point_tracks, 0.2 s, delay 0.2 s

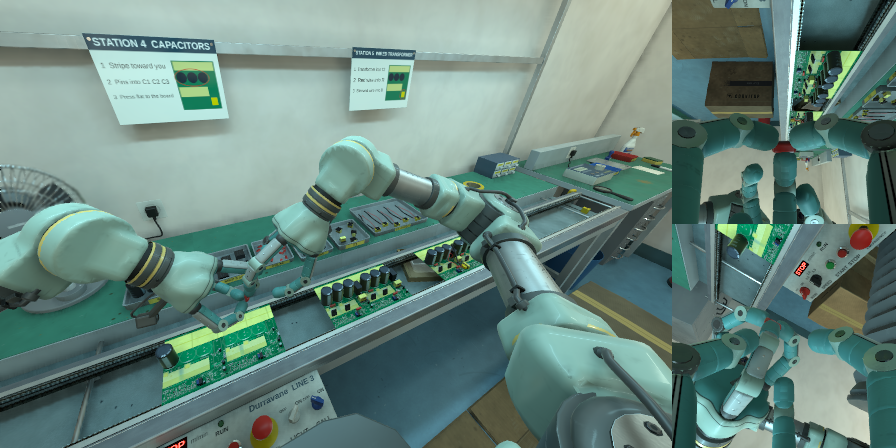R -122 95 428, -61 78 16, 45 51 -73, 44, tips 0 -31 147, 26 15 147, -26 15 147. L -158 134 452, 56 48 67, -74 -7 67, 11, tips 0 13 132, 12 -7 132, -12 -6 132. Base. Head -27 34. Camera 694, 3 -83 -55
0: (304.6, 224.1, 0.408)
1: (258.5, 267.4, 0.451)
2: (267.9, 292.9, 0.404)
3: (0.000, -0.031, 0.147)
4: (0.026, 0.015, 0.147)
5: (-0.026, 0.015, 0.147)
10: (180.9, 275.5, 0.371)
11: (242.2, 296.0, 0.462)
12: (251.0, 300.8, 0.441)
13: (0.000, 0.013, 0.132)
14: (0.012, -0.007, 0.132)
15: (-0.012, -0.006, 0.132)
base: (0.000, 0.000, 0.000)
head: (-0.475, 0.594)

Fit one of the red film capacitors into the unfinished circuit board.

0: (301.2, 241.4, 0.421)
1: (251.3, 279.2, 0.458)
2: (258.9, 306.1, 0.411)
3: (0.000, -0.030, 0.147)
4: (0.027, 0.015, 0.147)
5: (-0.027, 0.015, 0.147)
10: (180.0, 275.7, 0.369)
11: (243.2, 297.1, 0.456)
12: (248.9, 300.2, 0.443)
13: (0.000, 0.011, 0.131)
14: (0.008, -0.004, 0.130)
15: (-0.010, -0.005, 0.131)
